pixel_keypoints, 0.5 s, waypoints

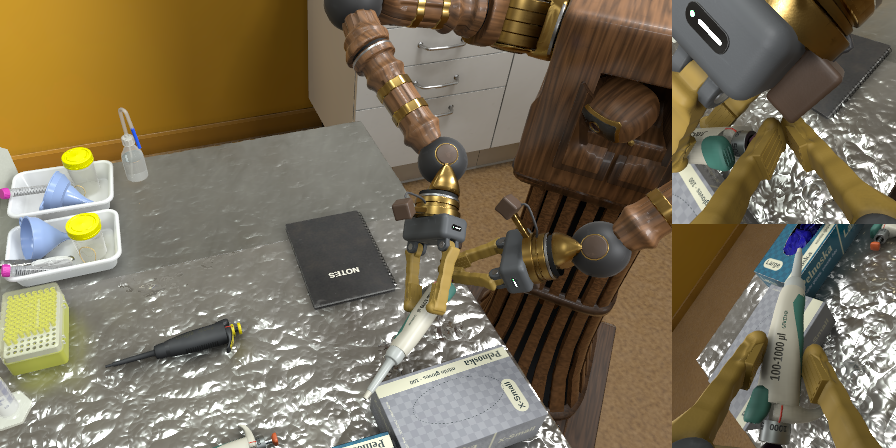R 125 110 807, -15 97 -20, -56 8 82, 30. L 168 67 855, -82 16 55, 34 -64 69, 0. Camera 788, 2 -72 -69

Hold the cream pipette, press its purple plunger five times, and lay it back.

R599490500595613516584613486 L699534511620546510617559510
